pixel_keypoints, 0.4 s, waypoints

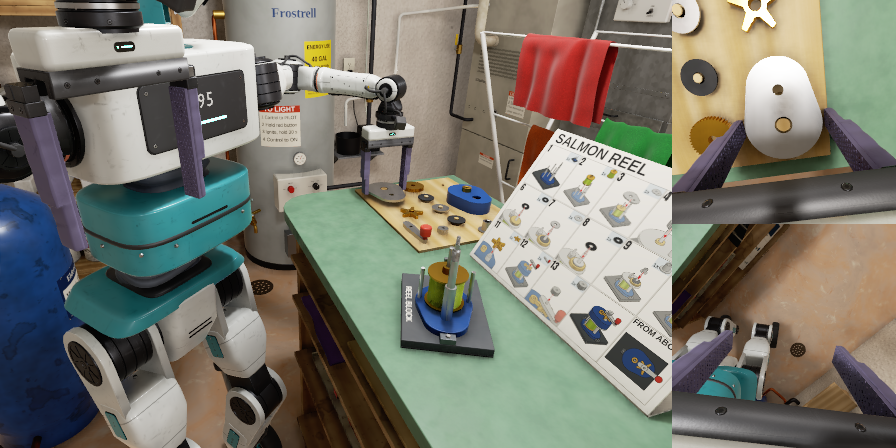R -197 -17 437, -1 89 45, -52 38 -76, 128. L 131 -101 1181, -2 89 45, -94 14 -32, 101. Base. Camera 476, 1 -89 -45

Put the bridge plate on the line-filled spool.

R280289500 L550379500530447503563440497 B499500500
